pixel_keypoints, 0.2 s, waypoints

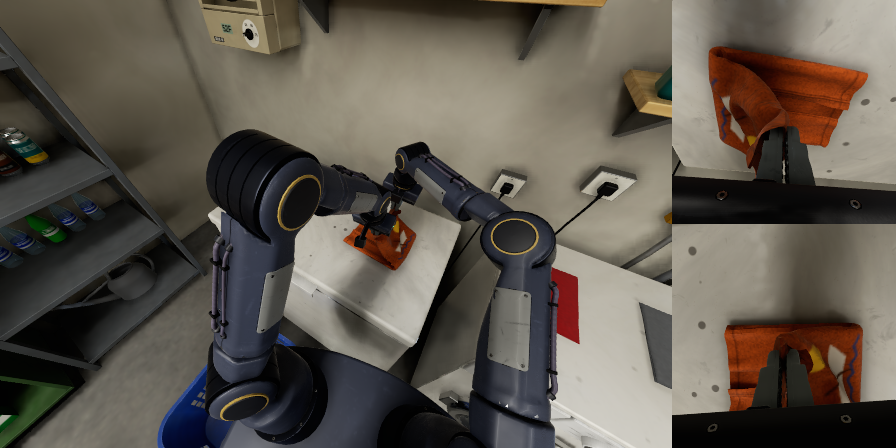R 203 -61 791, 2 49 87, 85 45 -28, 4. L 123 21 719, 20 36 91, -85 -39 35, 2. Base. Head 20 49. Camera 686, 0 -66 -75

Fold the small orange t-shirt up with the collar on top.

R560441522552473517555475521 L531487525532509518536512523 B500500500
